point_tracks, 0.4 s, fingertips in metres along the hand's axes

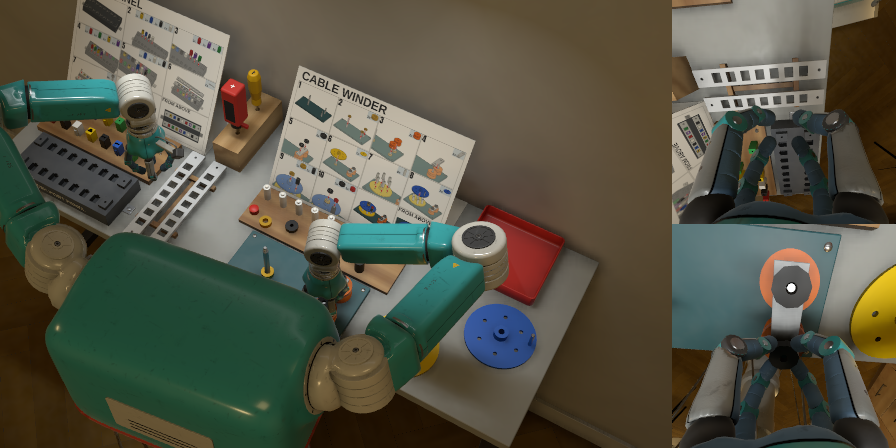R -24 159 1836, -1 58 82, 34 77 -54, 23, tips 0 -18 122, 18 0 122, 0 18 122, -19 0 122. L -384 -117 1893, -1 58 82, 18 80 -57, 28, tips 0 21 123, 21 0 123, 0 -21 123, -21 0 123. Base. Camera 1675, 1 -57 -82
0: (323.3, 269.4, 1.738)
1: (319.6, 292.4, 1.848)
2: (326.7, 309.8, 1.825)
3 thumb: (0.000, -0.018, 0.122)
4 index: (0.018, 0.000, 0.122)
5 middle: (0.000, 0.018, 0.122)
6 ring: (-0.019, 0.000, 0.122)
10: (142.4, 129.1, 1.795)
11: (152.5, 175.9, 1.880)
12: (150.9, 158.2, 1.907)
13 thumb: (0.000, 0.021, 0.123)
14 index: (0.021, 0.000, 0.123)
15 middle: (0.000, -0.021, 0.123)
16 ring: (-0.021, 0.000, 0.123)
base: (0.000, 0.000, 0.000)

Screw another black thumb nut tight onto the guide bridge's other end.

0: (322.8, 269.4, 1.737)
1: (326.6, 295.7, 1.843)
2: (319.5, 306.1, 1.828)
3 thumb: (0.000, -0.009, 0.118)
4 index: (0.005, 0.000, 0.116)
5 middle: (0.000, 0.004, 0.115)
6 ring: (-0.005, 0.000, 0.116)
10: (142.4, 129.1, 1.795)
11: (152.4, 176.0, 1.880)
12: (150.8, 158.3, 1.907)
13 thumb: (0.000, 0.020, 0.123)
